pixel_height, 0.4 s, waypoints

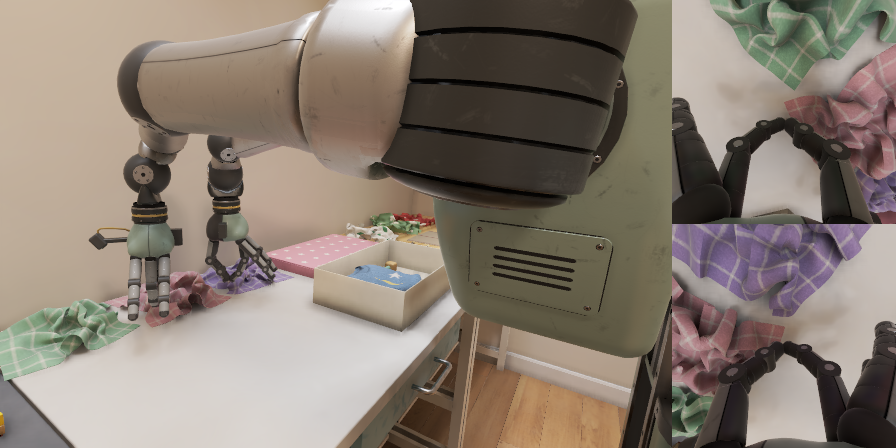R -230 294 820, 3 100 1, 100 -3 7, 0, tips 0 -8 145, 23 98 133, 0 5 147, -23 98 134. L -330 293 669, 2 100 -3, -35 4 93, 0, tips 0 9 145, 23 -101 131, 0 -5 146, -23 -100 131. Base. Camera 352, 1 19 98, 100 -5 0

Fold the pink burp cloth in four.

R228276051t500504499i500493505m500495498r500496503 L154300052500500500500t500497499i500508505m500506498r500508507 B500500500
